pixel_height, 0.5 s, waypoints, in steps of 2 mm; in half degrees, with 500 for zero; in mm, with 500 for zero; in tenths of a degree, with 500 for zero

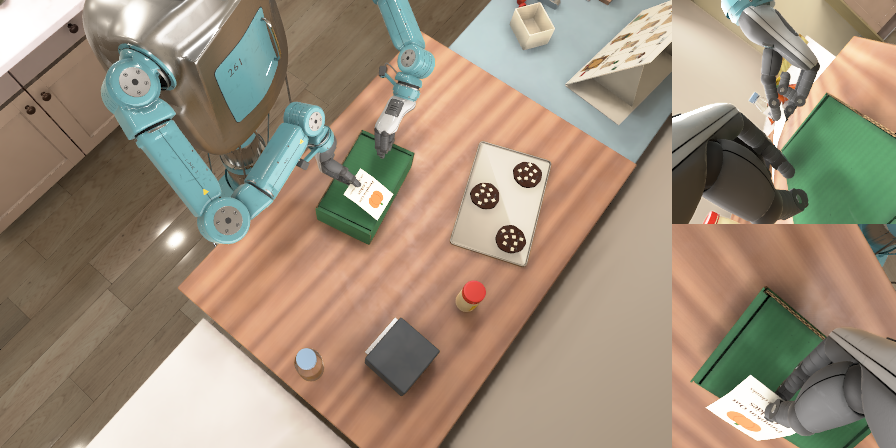R 19 1205 574, 78 44 -44, -33 89 31, 0, tips 15 43 124, 16 53 125, 6 45 62. L 96 1220 671, -2 93 -38, 49 34 80, 6, tips 15 -32 124, 15 -62 125, 6 -44 74. Base. Camera 2250, -2 93 36, 100 2 0

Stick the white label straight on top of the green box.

R353163517502496500501t502509497i501493498m500499501 L384149515500500500501t500501500i500500500m500500500 B500500500
